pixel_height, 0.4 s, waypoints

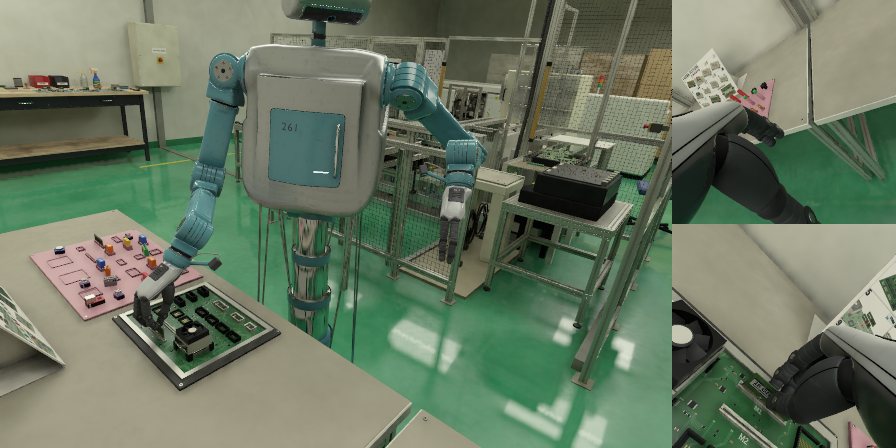R -372 586 782, -5 100 -6, -65 -8 -76, 0, tips 15 41 124, 23 54 125, 6 54 125. L 274 392 863, 0 100 0, 20 0 98, 96, tips 15 12 123, 21 -106 124, 4 -106 125. Base. Camera 622, 2 38 93, 100 -6 0

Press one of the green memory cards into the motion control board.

R156323030t502517493i498491496m499492496 B500500500
